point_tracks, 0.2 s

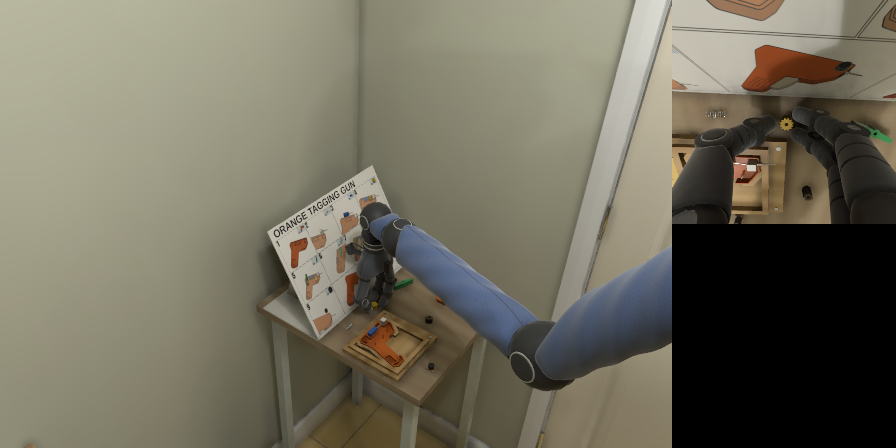R 97 204 1544, 1 83 56, 64 -44 63, 20, tips 0 -22 177, 15 20 178, -15 21 178. Base. Camera 1056, -1 -83 -56
0: (373.5, 264.9, 1.476)
1: (367.6, 305.1, 1.531)
2: (376.8, 297.1, 1.556)
3: (0.000, -0.022, 0.177)
4: (0.015, 0.020, 0.178)
5: (-0.015, 0.021, 0.178)
base: (0.000, 0.000, 0.000)

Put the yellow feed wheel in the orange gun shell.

0: (373.4, 264.9, 1.476)
1: (368.6, 304.2, 1.534)
2: (375.7, 298.0, 1.554)
3: (0.000, -0.017, 0.177)
4: (0.015, 0.015, 0.178)
5: (-0.015, 0.016, 0.178)
